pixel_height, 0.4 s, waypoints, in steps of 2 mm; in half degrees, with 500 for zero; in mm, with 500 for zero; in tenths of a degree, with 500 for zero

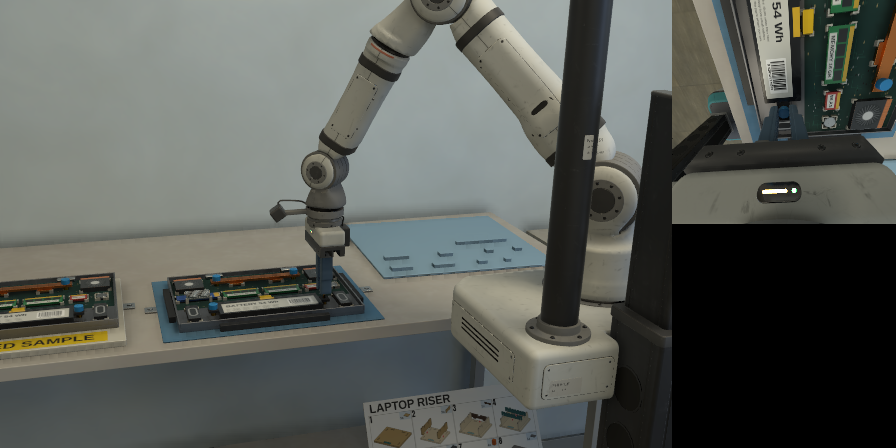R -16 561 1420, 0 100 -1, -28 1 96, 15. Base. Camera 1430, 0 30 95, 100 -1 0

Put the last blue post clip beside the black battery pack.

R323286433501501500495 B500500500
